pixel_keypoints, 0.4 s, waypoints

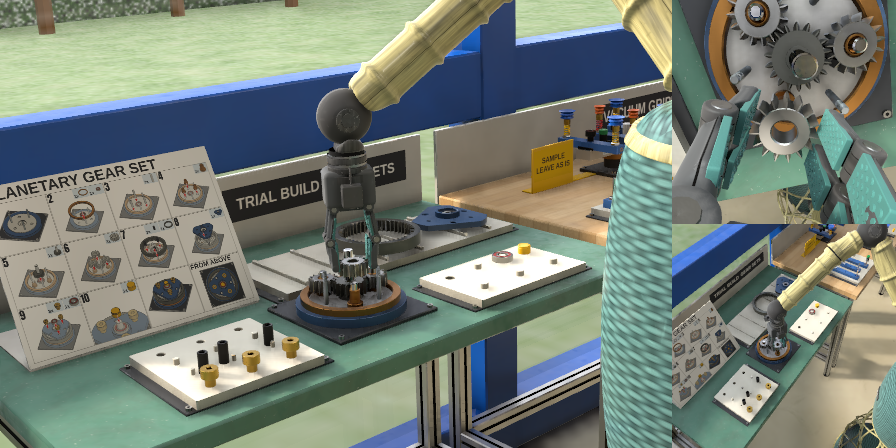R 27 52 1593, 6 96 28, 99 -9 10, 48. Camera 615, -6 -96 -28

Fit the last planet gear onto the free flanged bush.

R511448501497556501532551501
